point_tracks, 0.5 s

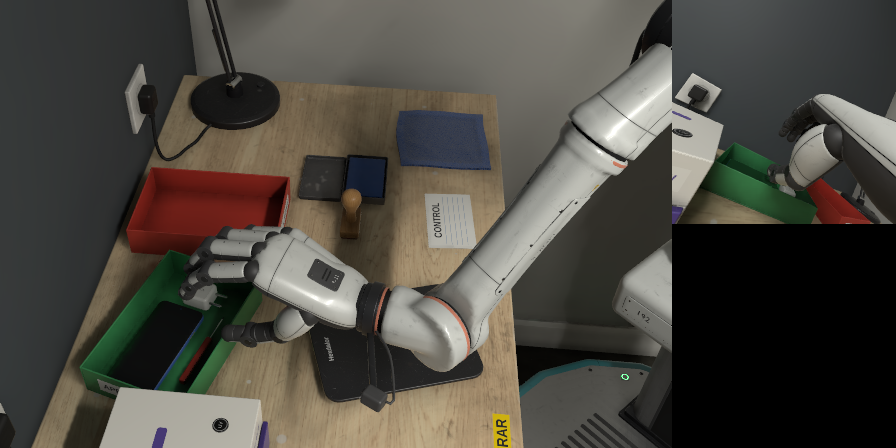R -153 108 1029, -78 29 56, -55 -75 -38, 60, tips 22 26 176, 30 107 178, 6 108 178, -18 109 173, -39 111 155. Camera 1797, 1 -72 -69
0: (284.5, 284.6, 0.962)
1: (232.5, 330.2, 1.044)
2: (194.2, 285.3, 1.014)
3: (0.022, 0.026, 0.176)
4: (0.030, 0.107, 0.178)
5: (0.006, 0.108, 0.178)
6: (-0.018, 0.109, 0.173)
7: (-0.039, 0.111, 0.155)

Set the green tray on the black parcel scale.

0: (289.7, 292.6, 0.959)
1: (238.5, 331.2, 1.047)
2: (200.2, 288.1, 1.013)
3: (0.021, 0.026, 0.177)
6: (-0.018, 0.108, 0.173)
